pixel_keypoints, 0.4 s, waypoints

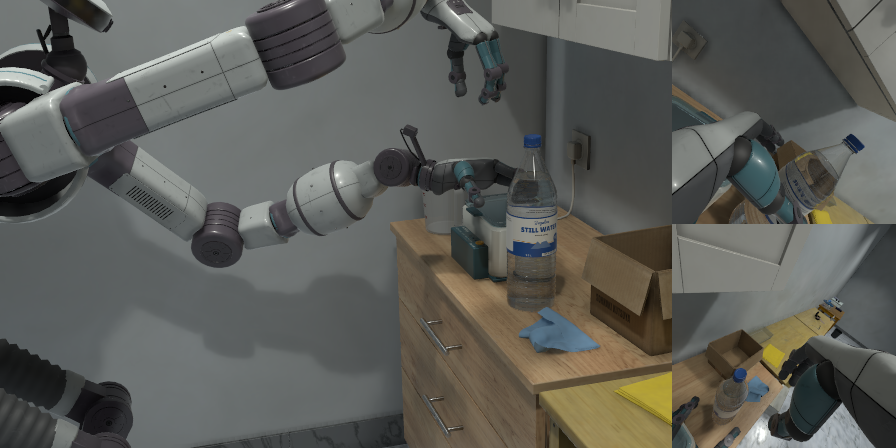R 245 -238 1561, 12 93 35, 51 25 -82, 58, tips 21 19 153, 34 97 155, 9 97 155. L 328 -57 1702, 43 45 -78, -90 19 -39, 114, tips 21 9 153, 30 -125 155, 6 -125 155. Camera 699, -6 -95 -31

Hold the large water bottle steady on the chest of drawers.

R634196504622294505652302502t500499500i500499500m500500500 L635419498642465498696447497t500500501i500500500m500500500
